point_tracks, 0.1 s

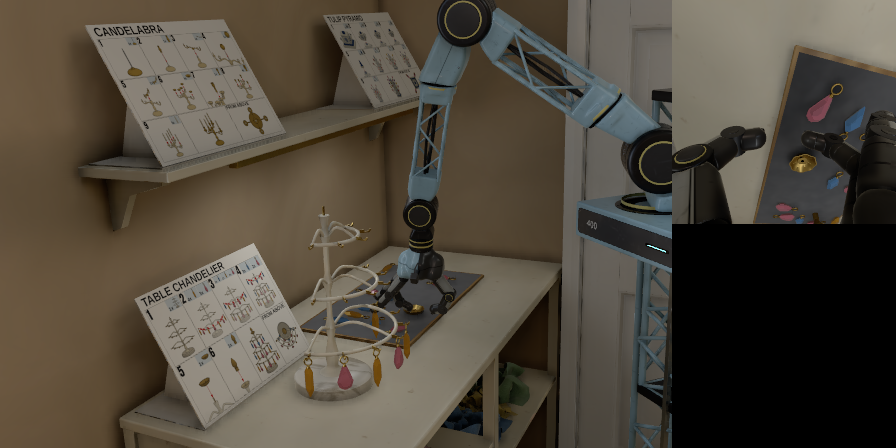R 217 220 1952, 5 92 39, -94 -9 32, 42, tips 0 -34 158, 30 116 165, 0 31 161, -30 122 159. Base. Camera 788, -5 -97 -26
0: (420.2, 267.2, 1.905)
1: (432.3, 311.0, 1.942)
2: (408.4, 308.1, 1.962)
3: (0.000, -0.034, 0.158)
4: (0.030, 0.116, 0.165)
5: (0.000, 0.031, 0.161)
6: (-0.030, 0.122, 0.159)
base: (0.000, 0.000, 0.000)

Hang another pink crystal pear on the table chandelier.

0: (405.6, 271.5, 1.916)
1: (419.2, 315.1, 1.951)
2: (397.9, 309.8, 1.984)
4: (0.030, 0.121, 0.160)
6: (-0.030, 0.125, 0.157)
